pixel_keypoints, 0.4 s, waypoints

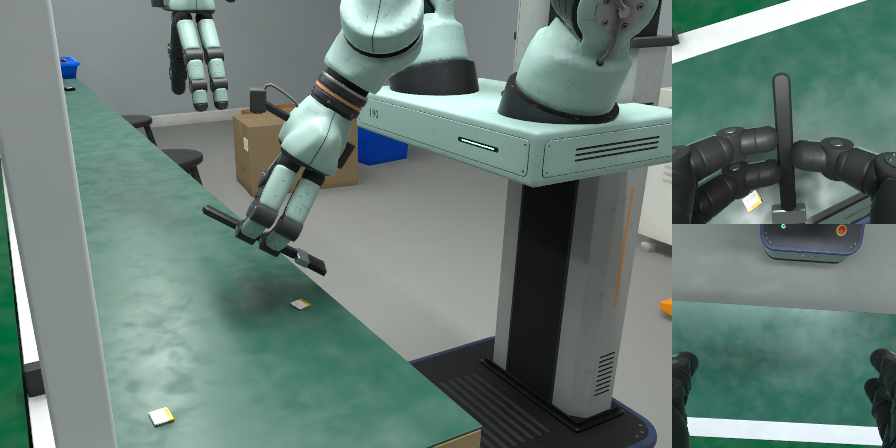R -222 -209 1003, 1 94 34, 46 29 -84, 152, tips 0 -92 177, 15 90 178, -15 90 178. L -97 14 755, -53 81 25, -13 -37 92, 7, tips 0 16 157, 15 -13 159, -15 -14 159. Camera 341, -1 -94 -34

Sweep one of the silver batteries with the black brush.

R351177500 L510396487432495472433505481t500487492i500512494m500511495
